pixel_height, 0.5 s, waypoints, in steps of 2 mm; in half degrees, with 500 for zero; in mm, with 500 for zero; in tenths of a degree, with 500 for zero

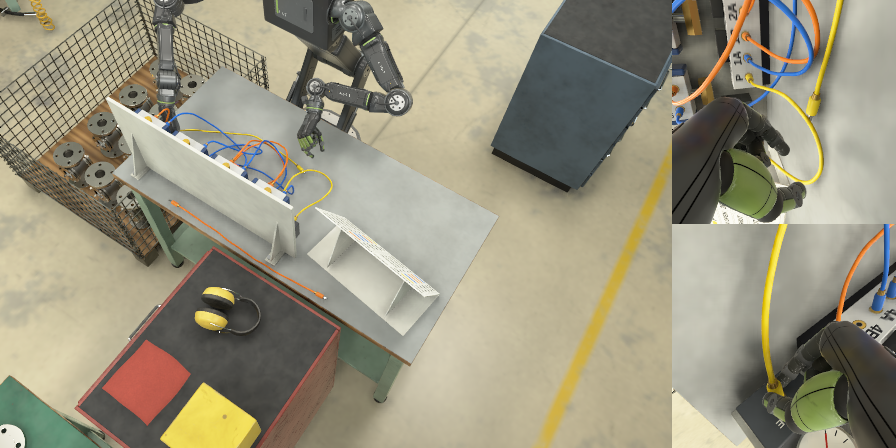R -594 1689 1256, -69 58 -44, 73 50 -47, 1, tips 20 36 124, 15 59 125, 7 45 62, -10 43 56, -22 42 51. L -16 1685 1213, 46 68 -58, 78 0 62, 17, tips 15 -24 124, 15 -70 125, 6 -44 74, -10 -40 66, -21 -39 59. Base. Camera 2550, 3 88 48, 100 -3 0

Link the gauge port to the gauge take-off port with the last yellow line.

R156139430500501500499t499523491i504477491m500500500r500499500l501499500 L316151433500500500501t500500500i500500500m500500500r500500499l500500500 B500500500
